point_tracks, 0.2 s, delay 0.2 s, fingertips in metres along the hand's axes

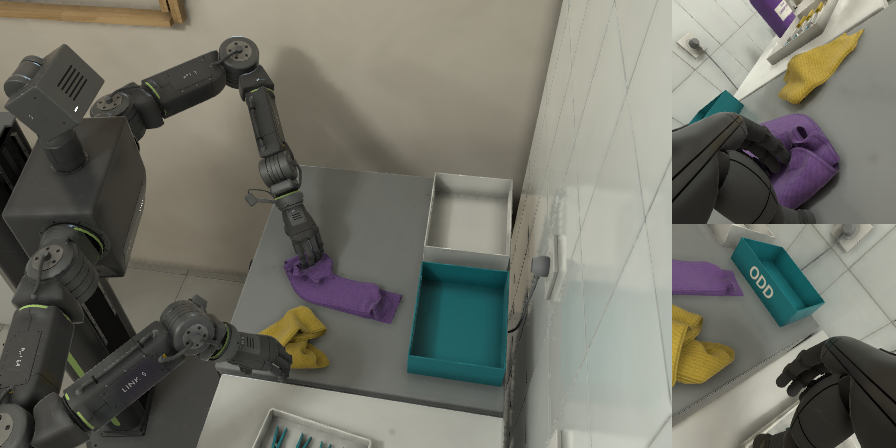R -127 253 1161, 6 66 75, 99 -14 5, 44, tips 12 11 104, 18 67 105, 3 68 106, -10 68 102, -23 70 92. L -77 73 1468, 14 78 60, -38 -52 76, 44, tips 13 -11 105, 17 -68 105, 3 -68 105, -11 -66 102, -23 -68 92. Base. Camera 1160, -6 -66 -75
0: (252.9, 329.3, 1.071)
1: (245.3, 368.7, 1.159)
2: (281.2, 363.1, 1.162)
3 thumb: (0.012, 0.011, 0.104)
4 index: (0.018, 0.067, 0.105)
5 middle: (0.003, 0.068, 0.106)
6 ring: (-0.010, 0.068, 0.102)
7 little: (-0.023, 0.070, 0.092)
10: (291.1, 213.0, 1.396)
11: (295.9, 247.7, 1.493)
12: (305.8, 263.7, 1.444)
13 thumb: (0.013, -0.011, 0.105)
14 index: (0.017, -0.068, 0.105)
15 middle: (0.003, -0.068, 0.105)
16 ring: (-0.011, -0.066, 0.102)
17 little: (-0.023, -0.068, 0.092)
base: (0.000, 0.000, 0.000)

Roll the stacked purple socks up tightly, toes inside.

0: (252.8, 329.2, 1.071)
1: (245.1, 368.7, 1.159)
2: (281.2, 363.0, 1.163)
10: (291.5, 215.0, 1.401)
11: (298.3, 253.0, 1.488)
12: (305.7, 264.6, 1.449)
13 thumb: (0.013, -0.022, 0.104)
14 index: (0.017, -0.061, 0.105)
15 middle: (0.003, -0.063, 0.105)
16 ring: (-0.011, -0.060, 0.102)
17 little: (-0.023, -0.062, 0.092)
